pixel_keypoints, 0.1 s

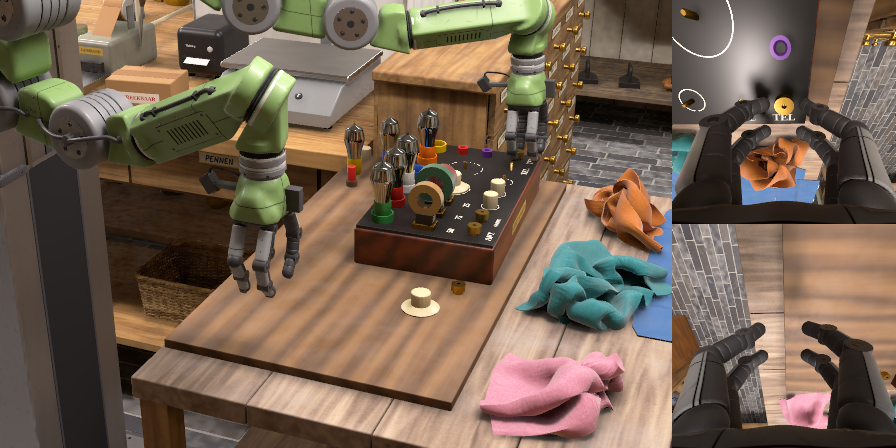R -93 69 1422, 0 90 43, 37 -40 84, 40, tips 18 -28 146, 18 28 146, -18 28 146, -18 -28 146. L 350 -136 1954, 7 91 41, 38 -40 84, 31, tips 18 24 146, 18 -24 146, -18 -23 146, -18 23 147. Base. Camera 821, 0 -90 -43

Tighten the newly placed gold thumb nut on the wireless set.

R427452500419591499440560501t500500500i500500500m500500500r500500500 L689292501685377505693393501t500500500i500500500m500501500r500500500 B500500500
